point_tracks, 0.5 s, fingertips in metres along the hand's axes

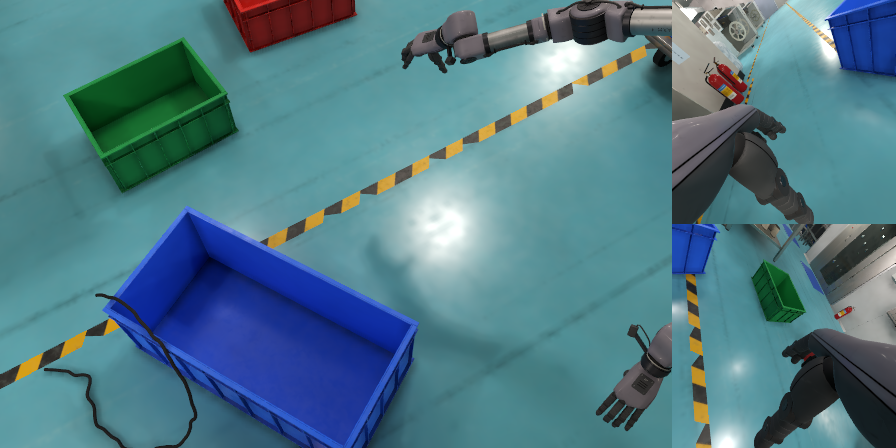R 264 -468 1917, 16 35 92, -94 -24 25, 96, tips 15 -12 123, 26 105 124, 5 106 125, -16 106 122, -40 102 103. L 682 421 1572, 6 51 86, 68 -65 34, 96, tips 15 12 123, 26 -105 124, 5 -106 125, -16 -106 122, -40 -102 103. Base. Camera 1956, -6 -51 -86
0: (422.5, 40.6, 1.807)
1: (442.9, 68.9, 1.903)
2: (404.9, 61.9, 1.932)
3 thumb: (0.015, -0.012, 0.123)
4 index: (0.026, 0.105, 0.124)
5 middle: (0.005, 0.106, 0.125)
6 ring: (-0.016, 0.106, 0.122)
7 little: (-0.040, 0.102, 0.103)
10: (632.1, 381.0, 1.469)
11: (628.1, 378.6, 1.592)
12: (602.7, 413.8, 1.552)
13 thumb: (0.015, 0.012, 0.123)
14 index: (0.026, -0.105, 0.124)
15 middle: (0.005, -0.106, 0.125)
16 ring: (-0.016, -0.106, 0.122)
17 little: (-0.040, -0.102, 0.103)
base: (0.000, 0.000, 0.000)

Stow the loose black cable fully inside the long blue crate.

0: (422.1, 40.2, 1.806)
1: (442.5, 68.6, 1.902)
2: (404.5, 61.5, 1.932)
10: (631.4, 380.6, 1.469)
11: (627.5, 378.2, 1.592)
12: (602.0, 413.4, 1.552)
base: (0.004, -0.147, 0.174)
